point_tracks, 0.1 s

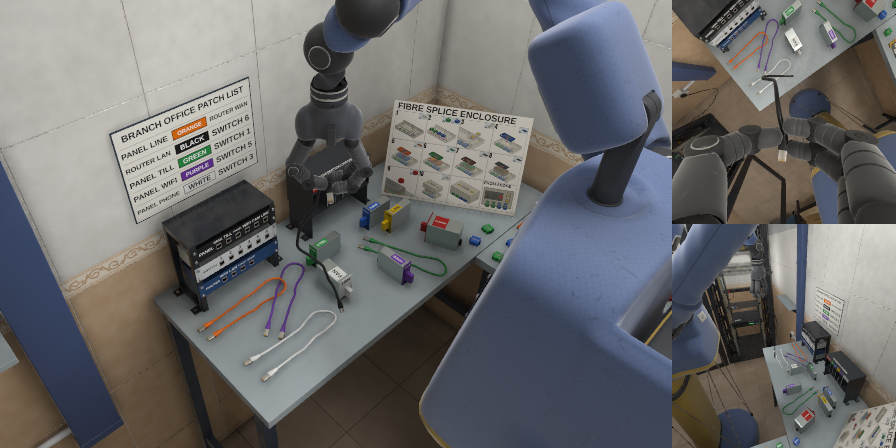R -12 -66 1053, -1 75 66, 100 -4 6, 2, tips 0 -14 159, 15 8 158, -15 14 160. Base. Camera 1205, 1 -74 -67
0: (328.1, 129.2, 0.973)
1: (322.0, 186.7, 1.052)
2: (334.2, 186.2, 1.053)
3: (0.000, -0.014, 0.159)
4: (0.015, 0.008, 0.158)
5: (-0.015, 0.014, 0.160)
base: (0.000, 0.000, 0.000)

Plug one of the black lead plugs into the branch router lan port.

0: (319.6, 130.9, 0.975)
1: (314.9, 187.5, 1.055)
2: (326.0, 187.9, 1.054)
3: (0.000, 0.000, 0.149)
4: (0.015, 0.000, 0.153)
5: (-0.015, -0.001, 0.153)
